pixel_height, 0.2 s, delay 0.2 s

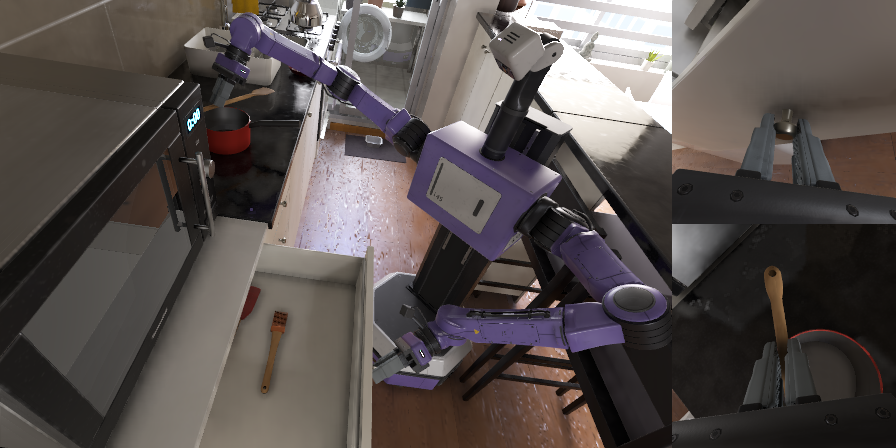R -285 504 988, -38 82 -43, -74 0 67, 10. L 184 792 346, -82 39 -41, 3 75 66, 21. Camera 856, 8 69 72, 99 -12 0

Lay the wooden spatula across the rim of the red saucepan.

R213099349501504501490 L375371064500501500479
